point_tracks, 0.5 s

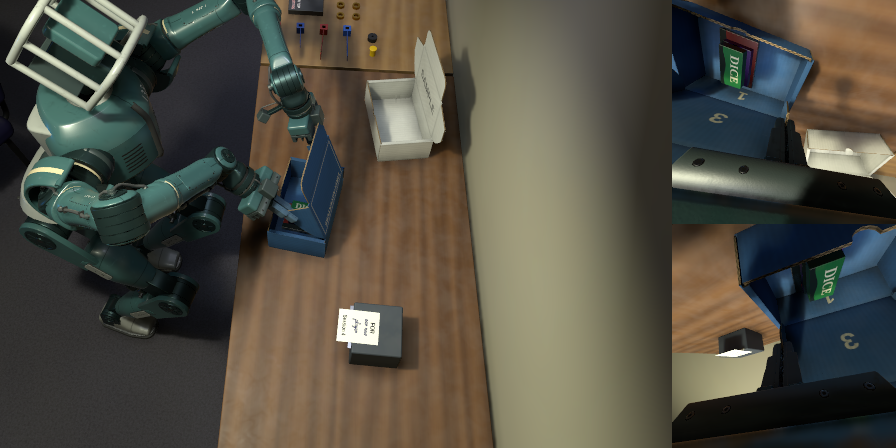R -100 -19 1456, 73 52 45, 29 -82 49, 2. L -50 -192 1536, 26 56 78, 11 -83 55, 2. Base. Camera 1374, 6 -52 -85
0: (250.1, 186.0, 1.402)
1: (289.8, 218.6, 1.450)
2: (292.9, 210.8, 1.461)
10: (298.9, 108.5, 1.442)
11: (314.9, 140.1, 1.542)
12: (313.7, 146.9, 1.530)
base: (0.000, 0.000, 0.000)

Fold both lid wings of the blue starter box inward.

0: (237.9, 197.0, 1.453)
1: (283.5, 223.2, 1.475)
2: (286.3, 215.9, 1.485)
10: (275.6, 116.0, 1.480)
11: (304.9, 145.0, 1.564)
12: (303.7, 151.1, 1.553)
